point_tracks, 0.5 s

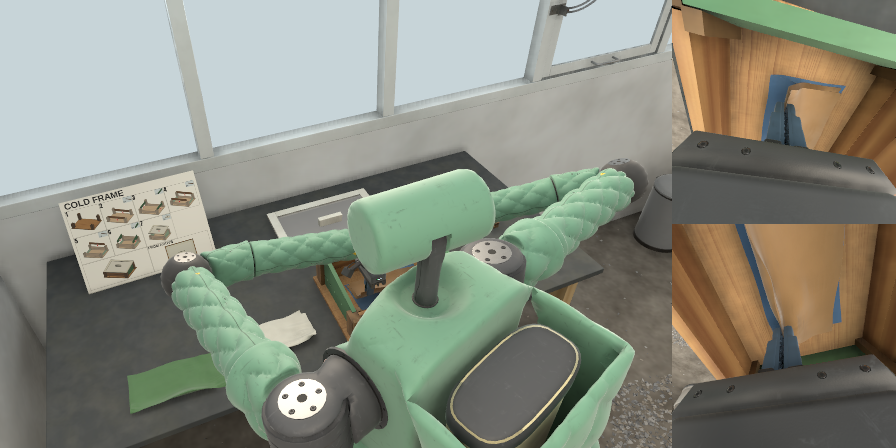R 266 151 1642, 0 74 67, -39 -62 68, 3. L 100 199 1591, 1 74 67, -39 -62 68, 3. Base. Camera 1235, -3 -77 -63
0: (425.2, 244.0, 1.561)
1: (422.7, 274.1, 1.634)
2: (419.0, 269.1, 1.649)
10: (369.7, 261.5, 1.510)
11: (366.6, 286.5, 1.599)
12: (369.8, 291.8, 1.583)
base: (0.000, 0.000, 0.000)

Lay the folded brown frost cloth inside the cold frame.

0: (428.2, 253.9, 1.560)
1: (425.6, 283.5, 1.634)
2: (421.5, 277.9, 1.651)
10: (373.0, 271.7, 1.510)
11: (369.2, 295.5, 1.600)
12: (372.8, 301.4, 1.583)
